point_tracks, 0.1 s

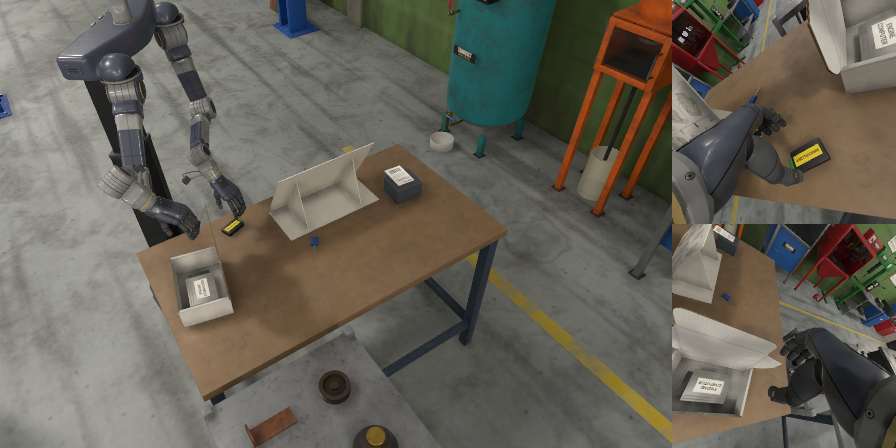R -448 21 1450, 4 72 69, 100 -8 3, 54, tips 15 13 124, 21 81 125, 4 81 125, -13 82 121, -28 84 109. L -412 -51 1923, 4 72 69, -80 -39 45, 76, tips 15 -1 125, 21 -92 126, 4 -92 126, -13 -92 122, -27 -93 108. Base. Camera 2186, -4 -72 -69
0: (169.5, 199.1, 1.367)
1: (167.8, 231.2, 1.449)
2: (193.3, 229.2, 1.451)
3: (0.015, 0.013, 0.124)
4: (0.021, 0.081, 0.125)
5: (0.004, 0.081, 0.125)
6: (-0.013, 0.082, 0.121)
7: (-0.028, 0.084, 0.109)
10: (221.6, 185.6, 1.839)
11: (219.0, 205.0, 1.944)
12: (236.7, 214.5, 1.901)
13: (0.015, -0.001, 0.125)
14: (0.021, -0.092, 0.126)
15: (0.004, -0.092, 0.126)
16: (-0.013, -0.092, 0.122)
17: (-0.027, -0.093, 0.108)
base: (0.000, 0.000, 0.000)

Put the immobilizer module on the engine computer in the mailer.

0: (169.5, 199.1, 1.367)
1: (167.6, 231.2, 1.449)
2: (193.4, 229.2, 1.451)
3: (0.015, 0.012, 0.124)
10: (223.3, 194.9, 1.870)
11: (220.7, 213.5, 1.975)
12: (238.1, 223.0, 1.932)
14: (0.021, -0.093, 0.126)
15: (0.004, -0.092, 0.125)
17: (-0.028, -0.094, 0.108)
